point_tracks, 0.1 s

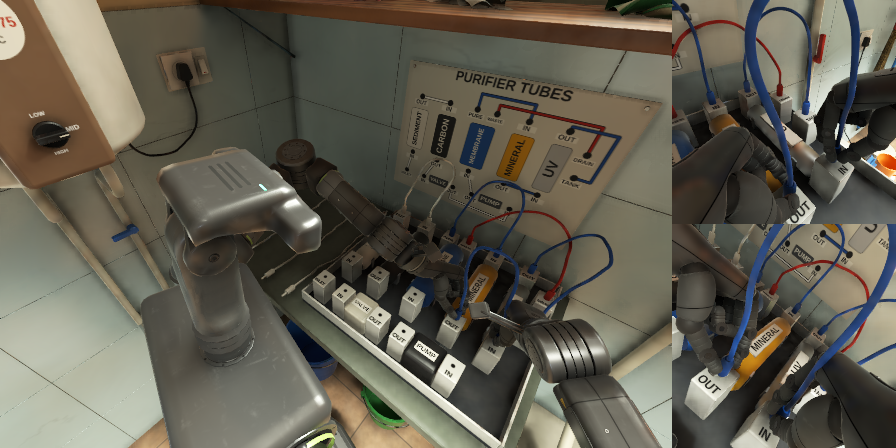R 322 224 594, -4 68 73, 50 -62 61, 1, tips 15 38 124, 24 50 125, 6 59 126, -11 43 56, -22 42 51. L 260 187 643, 27 96 9, -90 28 -34, 2, tips 15 -35 123, 16 -58 125, 7 -46 63, -10 -43 55, -22 -42 50. Base. Camera 1569, 0 -76 -65
0: (529.0, 307.3, 0.506)
1: (496.7, 340.7, 0.587)
2: (498.5, 331.6, 0.600)
3: (0.015, 0.038, 0.124)
4: (0.024, 0.050, 0.125)
5: (0.006, 0.059, 0.126)
6: (-0.011, 0.043, 0.056)
7: (-0.022, 0.042, 0.051)
10: (442.9, 256.9, 0.632)
11: (452.3, 311.9, 0.639)
12: (460.0, 308.1, 0.646)
13: (0.015, -0.035, 0.123)
14: (0.016, -0.058, 0.125)
15: (0.007, -0.046, 0.063)
16: (-0.010, -0.043, 0.055)
17: (-0.022, -0.042, 0.050)
base: (0.000, 0.000, 0.000)

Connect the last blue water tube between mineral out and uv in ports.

0: (526.1, 310.8, 0.513)
1: (494.5, 343.4, 0.594)
2: (496.2, 334.9, 0.606)
3: (0.019, 0.064, 0.113)
4: (0.020, 0.038, 0.119)
5: (0.005, 0.042, 0.118)
6: (-0.011, 0.043, 0.055)
7: (-0.022, 0.041, 0.051)
10: (441.7, 260.5, 0.638)
11: (451.0, 314.8, 0.646)
12: (458.0, 311.2, 0.653)
13: (0.017, -0.061, 0.112)
14: (0.021, -0.033, 0.113)
15: (0.007, -0.045, 0.062)
16: (-0.010, -0.044, 0.055)
17: (-0.022, -0.043, 0.050)
